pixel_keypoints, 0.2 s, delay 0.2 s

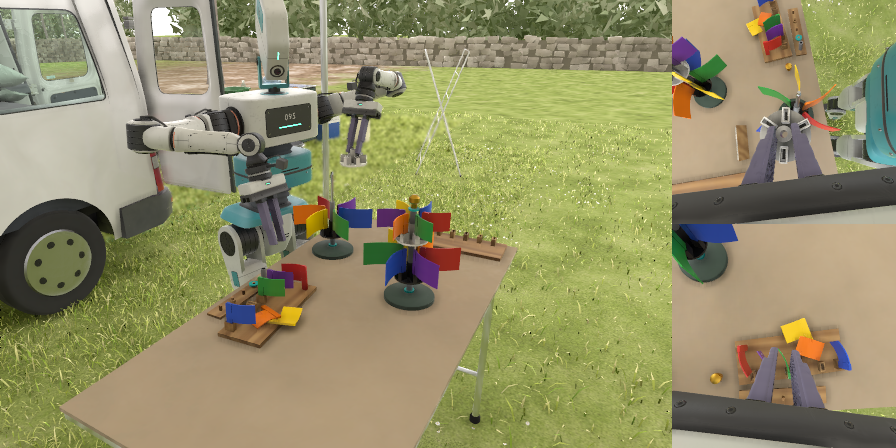R -160 40 1304, 23 95 19, -64 29 -71, 20. L 61 -254 1651, -21 98 1, -86 -19 47, 23. Base. Camera 1527, -1 -93 -38

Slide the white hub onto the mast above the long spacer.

R429457500446517500435524500 L508338468495389470500391474 B500500500
